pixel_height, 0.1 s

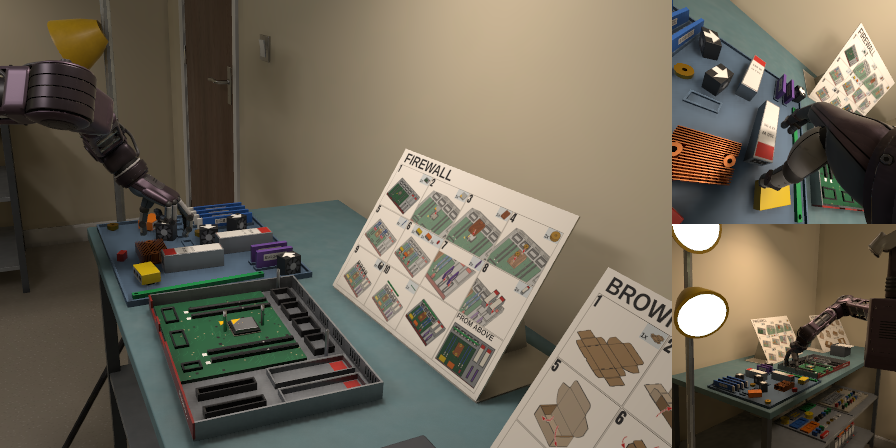R -317 466 1196, 1 100 -2, 100 0 8, 68, tips 13 -1 104, 20 79 105, 5 79 105, -9 34 55, -18 32 50. Base. Camera 554, 1 34 94, 100 -4 0

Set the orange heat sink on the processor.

R155226082501480501499t500500500i500499500m500500500r500500500l500500500 B500500500
